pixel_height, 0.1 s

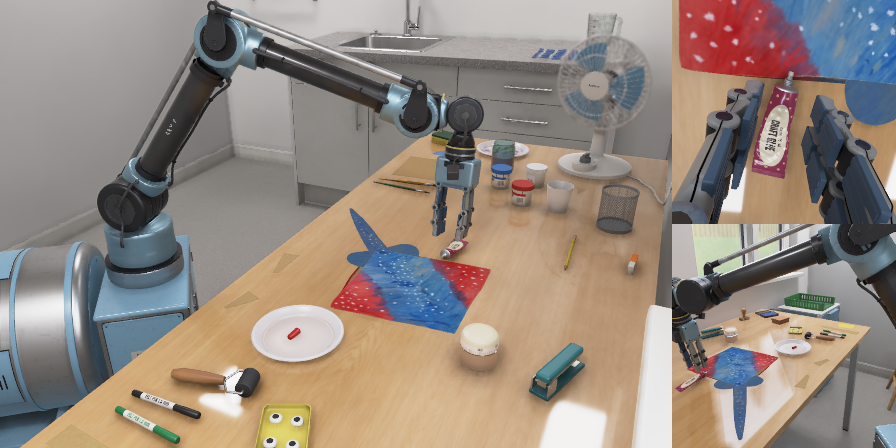R 236 580 1166, -10 98 -15, -84 0 54, 40. Camera 651, -1 43 90, 100 3 0

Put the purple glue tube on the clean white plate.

R448239041500503500501
